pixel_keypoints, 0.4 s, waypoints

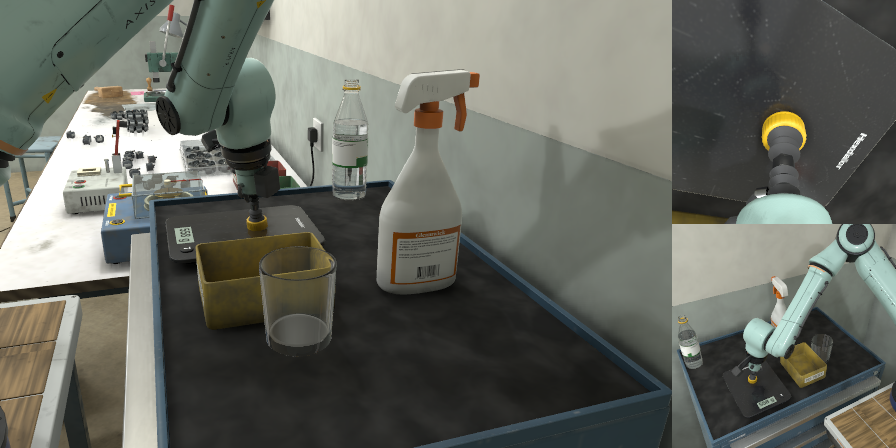R -120 -6 855, 5 85 52, 52 -47 72, 0. Camera 347, 1 -93 -37

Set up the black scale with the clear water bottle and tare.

R408375491416489494424479494
